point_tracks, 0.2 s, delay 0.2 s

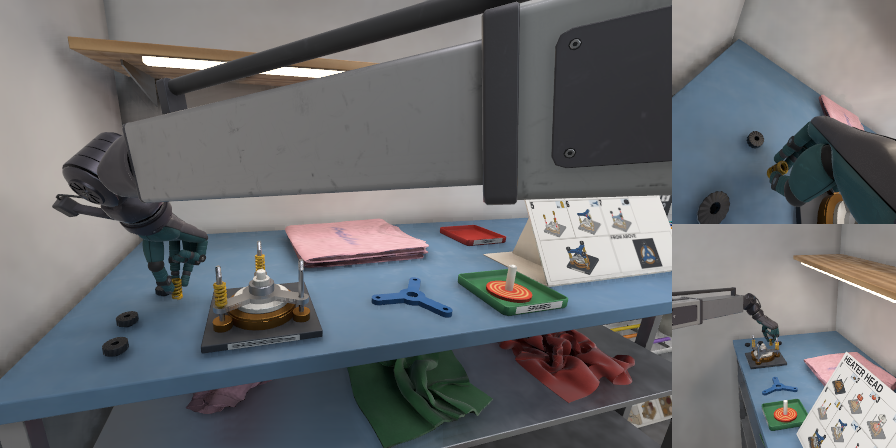R -275 98 538, -2 96 26, 13 -26 96, 11, tips 16 34 122, 23 60 122, 6 59 123, -8 28 64, -17 31 57. Base. Camera 291, 2 -96 -26
0: (165.5, 212.3, 0.507)
1: (168.3, 284.6, 0.524)
2: (179.4, 276.8, 0.553)
3: (0.016, 0.034, 0.122)
4: (0.023, 0.060, 0.122)
5: (0.006, 0.059, 0.123)
6: (-0.008, 0.028, 0.064)
7: (-0.017, 0.031, 0.057)
base: (0.000, 0.000, 0.000)

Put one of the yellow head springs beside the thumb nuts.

0: (165.7, 214.9, 0.508)
1: (170.4, 285.5, 0.530)
2: (177.6, 280.4, 0.549)
3: (0.014, 0.040, 0.120)
4: (0.024, 0.060, 0.122)
5: (0.006, 0.055, 0.121)
6: (-0.008, 0.029, 0.065)
7: (-0.016, 0.031, 0.060)
